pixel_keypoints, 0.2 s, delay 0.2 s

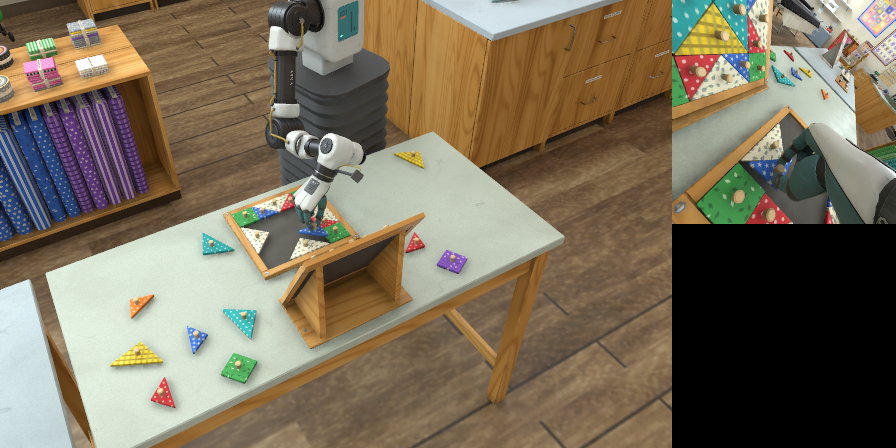R -62 2 1663, 2 74 67, -72 48 -50, 2, tips 15 33 125, 17 57 126, 7 44 66, -10 42 59, -22 41 53. Base. Camera 1182, -2 -74 -68

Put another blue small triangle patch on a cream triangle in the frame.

R476459508480507506476510509t500508498i501492497m500500501r500500500l500500500 B500500500
